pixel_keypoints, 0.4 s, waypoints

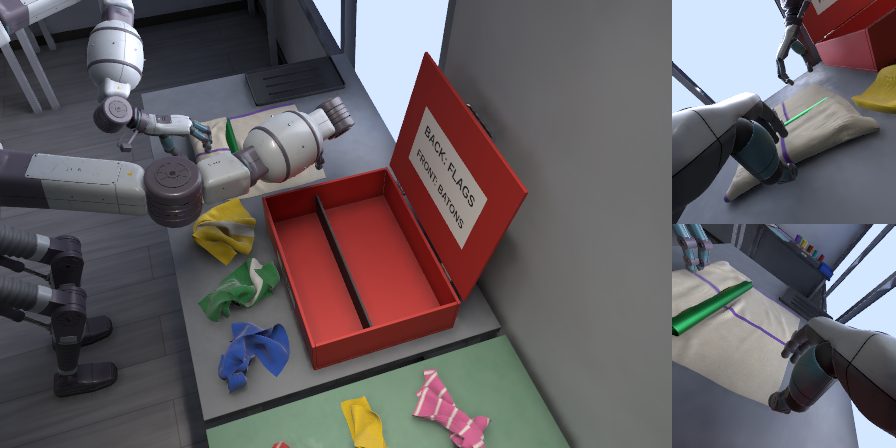R -64 -204 1677, 0 62 79, -32 -75 58, 70, tips 21 13 153, 30 103 155, 6 103 155. L -410 -209 1703, 30 51 80, -90 43 6, 51, tips 22 -22 153, 30 -94 155, 6 -92 155. Base. Camera 1254, 0 -63 -78

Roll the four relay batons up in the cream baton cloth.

R476345500482410498472376501t500500500i500500500m500500500 L338358508350403507369389508t500493500i500507499m500504499 B500500500
